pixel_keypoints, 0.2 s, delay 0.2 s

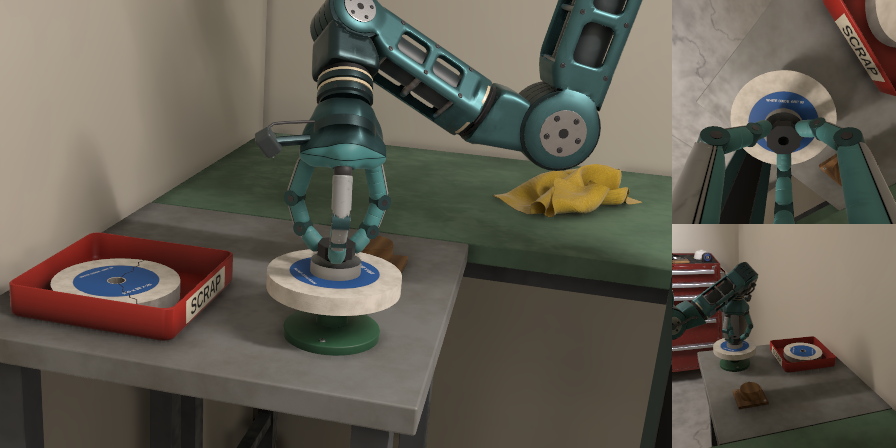R 0 21 986, -6 95 31, -4 -31 95, 33, tips 0 -25 151, 21 12 151, -22 13 151. Base. Camera 434, 6 -95 -31

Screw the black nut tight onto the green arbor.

R507367499500539497501513501t500498500i502502500m498502500 B500500500
